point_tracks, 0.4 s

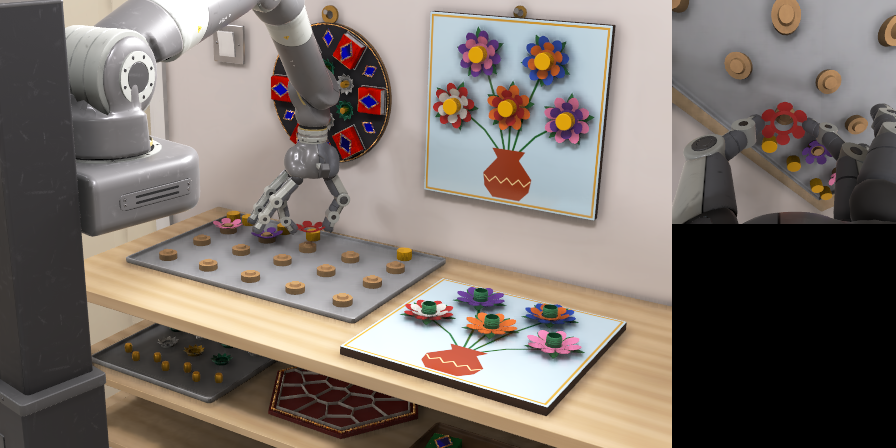R -54 -3 2052, -3 95 32, -97 5 -24, 51, tips 0 -38 176, 30 114 165, 0 36 178, -30 114 165. Base. Camera 1527, 1 -95 -32
0: (310.7, 165.8, 2.014)
1: (325.7, 220.8, 2.061)
2: (292.4, 222.4, 2.044)
3: (0.000, -0.038, 0.176)
4: (0.030, 0.114, 0.165)
5: (0.000, 0.036, 0.178)
6: (-0.030, 0.114, 0.165)
base: (0.000, 0.000, 0.000)

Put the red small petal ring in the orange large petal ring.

0: (334.3, 159.5, 1.945)
1: (346.0, 217.7, 1.986)
2: (318.2, 217.3, 1.981)
3: (0.000, -0.036, 0.175)
5: (0.000, 0.032, 0.177)
